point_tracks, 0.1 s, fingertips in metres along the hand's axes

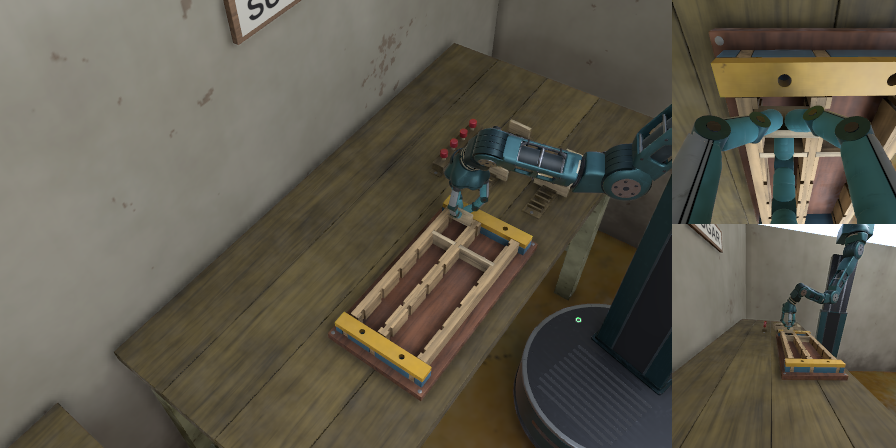R 297 -36 1530, 3 71 70, 35 65 -67, 8, tips 0 -11 150, 9 5 150, -14 8 152. Base. Camera 1260, -7 -64 -77
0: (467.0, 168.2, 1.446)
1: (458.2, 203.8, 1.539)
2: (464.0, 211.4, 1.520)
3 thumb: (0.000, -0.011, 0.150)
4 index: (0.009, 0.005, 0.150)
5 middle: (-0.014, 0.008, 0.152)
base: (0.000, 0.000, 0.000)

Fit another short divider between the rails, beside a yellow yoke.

0: (467.2, 170.6, 1.450)
1: (458.7, 206.8, 1.542)
2: (462.8, 212.2, 1.528)
3 thumb: (0.000, -0.006, 0.148)
4 index: (0.004, 0.002, 0.146)
5 middle: (-0.003, 0.002, 0.147)
